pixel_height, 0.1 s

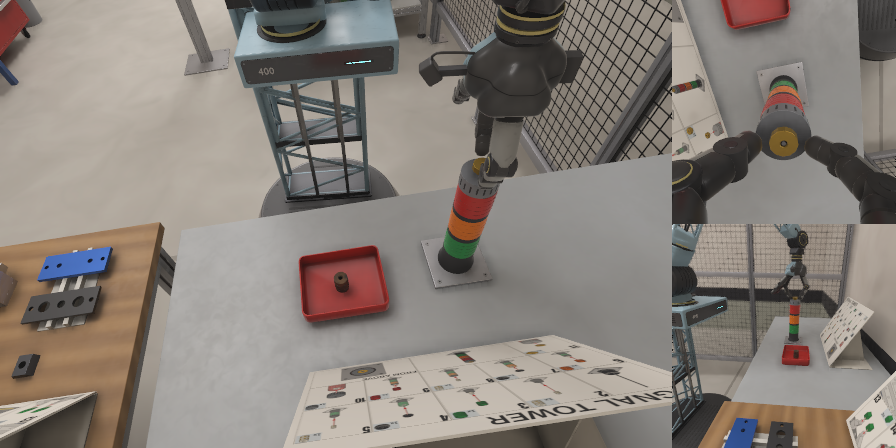R 173 384 388, 0 100 0, 13 0 99, 39, tips 0 -33 176, 30 125 157, 0 30 178, -30 125 157. Camera 664, -8 80 60, 100 10 0

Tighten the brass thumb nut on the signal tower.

R485157280500500500499t500501500i500499500m500500500r500500500
